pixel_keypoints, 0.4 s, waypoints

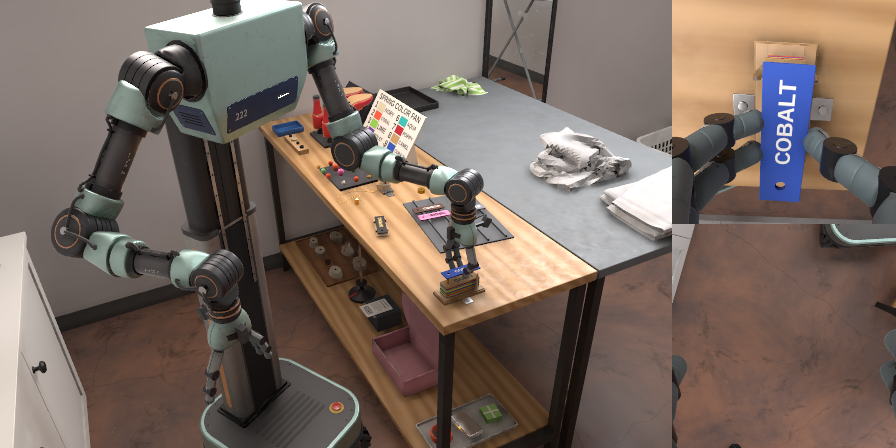R -191 289 1160, 7 85 52, 60 -45 66, 126, tips 0 -75 146, 12 74 147, -12 74 147. L 318 113 1515, 7 86 51, 40 45 -80, 25, tips 0 21 145, 12 -20 146, -12 -21 146. Base. Camera 976, -7 -85 -51

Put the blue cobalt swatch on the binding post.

R392649500374755500427686500t500500500i500500500m500500500 L624506502626571505619561498t500486495i500512496m500511496 B500500500
